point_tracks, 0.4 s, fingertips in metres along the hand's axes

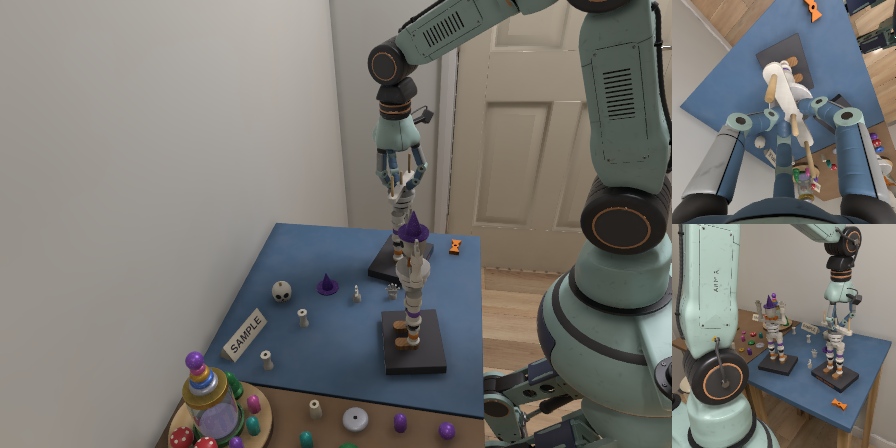R 127 -89 1002, 9 81 58, 16 56 -81, 12, tips 0 -7 146, 23 14 147, -8 5 147. Base. Camera 1549, -8 -81 -59
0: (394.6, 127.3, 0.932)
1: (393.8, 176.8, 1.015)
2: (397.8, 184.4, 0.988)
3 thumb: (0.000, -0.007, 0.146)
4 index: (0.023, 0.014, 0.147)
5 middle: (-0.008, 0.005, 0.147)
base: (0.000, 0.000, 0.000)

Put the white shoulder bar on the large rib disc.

0: (394.5, 127.4, 0.932)
1: (393.5, 176.5, 1.016)
2: (397.9, 184.8, 0.987)
3 thumb: (0.000, -0.009, 0.146)
4 index: (0.025, 0.015, 0.147)
5 middle: (-0.010, 0.006, 0.147)
